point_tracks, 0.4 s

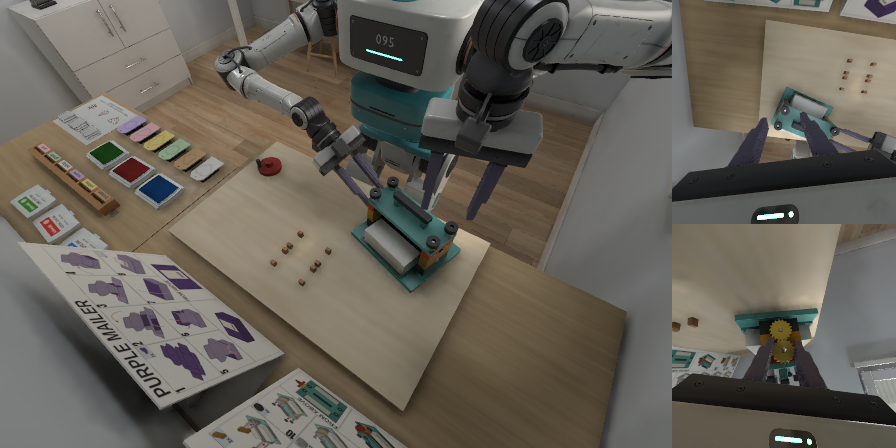R 96 -70 764, 64 76 10, 75 -65 11, 38. L 181 -31 493, 5 59 81, -94 -25 24, 60. Base. Camera 681, -5 -59 -81
0: (342.8, 157.2, 0.752)
1: (365.3, 202.3, 0.761)
2: (382.4, 187.4, 0.767)
10: (470.7, 144.3, 0.397)
11: (423.0, 198.0, 0.503)
12: (474.1, 209.8, 0.484)
base: (0.000, 0.000, 0.000)

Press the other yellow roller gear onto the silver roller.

0: (347.8, 161.4, 0.743)
1: (372.0, 205.7, 0.752)
2: (386.3, 193.2, 0.757)
10: (471.8, 145.4, 0.396)
11: (423.8, 198.9, 0.503)
12: (474.8, 210.7, 0.484)
